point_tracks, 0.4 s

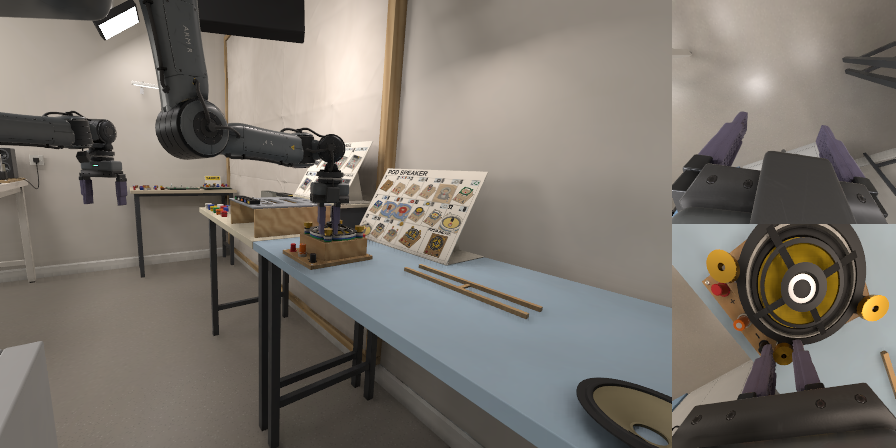R -21 14 816, -4 98 19, 97 0 24, 25. L -718 -72 949, -4 98 18, 100 4 0, 94. Camera 1055, 4 -98 -18
0: (328.8, 183.0, 0.794)
1: (318.8, 228.2, 0.811)
2: (335.3, 228.1, 0.822)
10: (100.5, 160.4, 0.927)
11: (122.4, 200.5, 0.948)
12: (85.9, 198.9, 0.949)

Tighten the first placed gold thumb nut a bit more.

0: (328.9, 183.0, 0.795)
1: (324.4, 227.5, 0.823)
2: (330.3, 228.7, 0.811)
10: (100.5, 160.4, 0.927)
11: (122.4, 200.5, 0.948)
12: (85.8, 198.9, 0.949)
